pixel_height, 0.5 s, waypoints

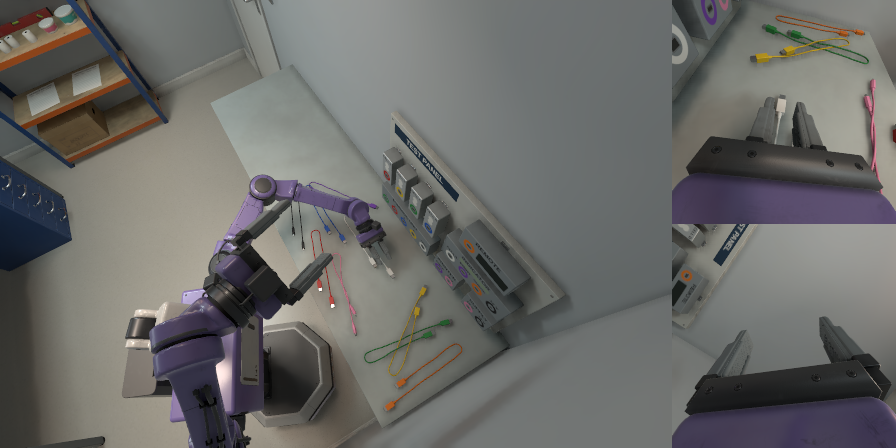R -103 449 212, 62 16 77, -50 -68 55, 94. L 39 1174 440, 44 50 -75, -86 0 -51, 28. Base. Camera 1235, -10 89 45, 99 12 0

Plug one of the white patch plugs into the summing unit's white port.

R302234785500500500500 L387268017500500500500 B500500500
